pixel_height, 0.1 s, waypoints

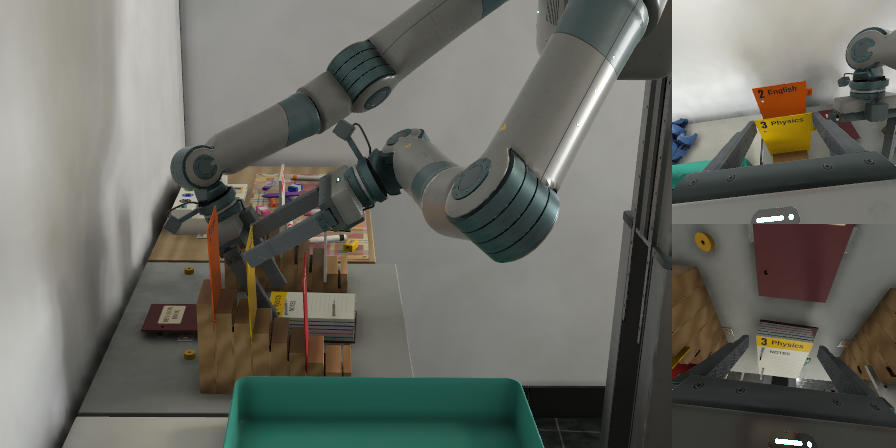R -101 702 1561, 48 88 -2, 5 0 100, 128. L -112 531 1376, -86 50 0, 0 0 100, 104. Base. Camera 760, 0 34 94, 100 -1 0

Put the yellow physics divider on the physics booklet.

R273274097500500500501 L256217266500500500492 B500500500
